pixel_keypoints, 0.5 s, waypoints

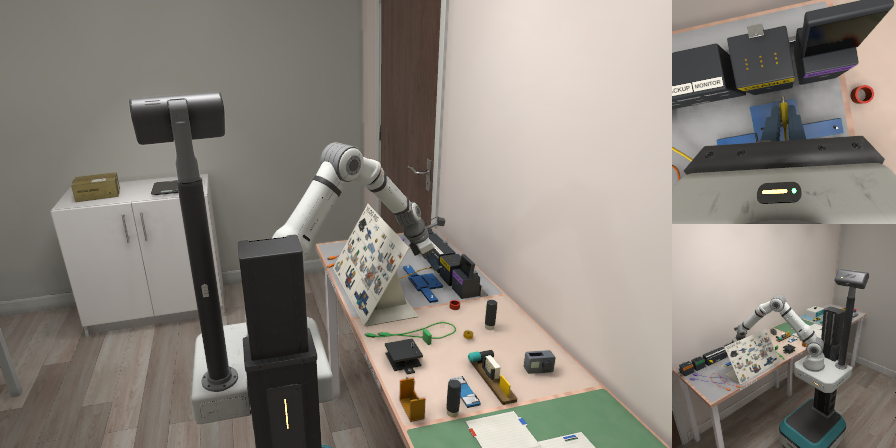R 344 144 1735, 47 79 39, 13 38 -92, 11. Base. Camera 900, -3 -92 -39

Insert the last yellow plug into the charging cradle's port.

R582527512594563512596567517 B500500500
